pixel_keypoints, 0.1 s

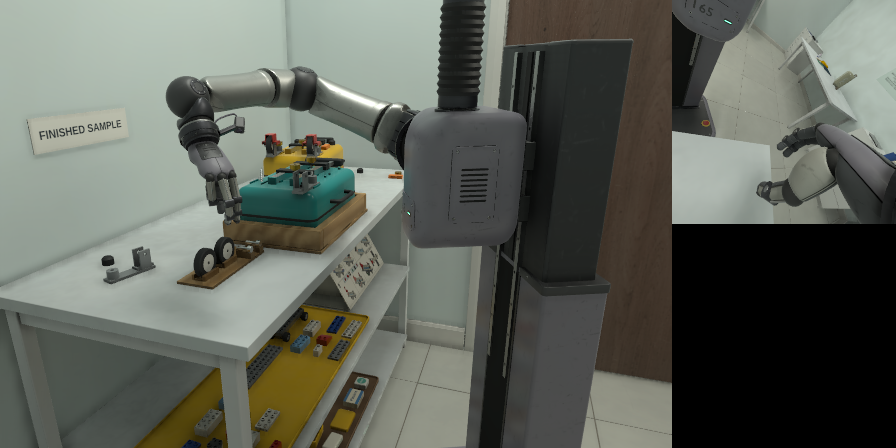R -179 -20 800, 4 94 34, 50 28 -82, 45, tips 13 10 105, 20 68 106, 5 68 105, -9 34 55. Base. Camera 1153, -1 -95 -31

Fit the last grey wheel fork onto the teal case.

R363381541376478537370495535t500500500i500500500m500500500r500500499 B500500500
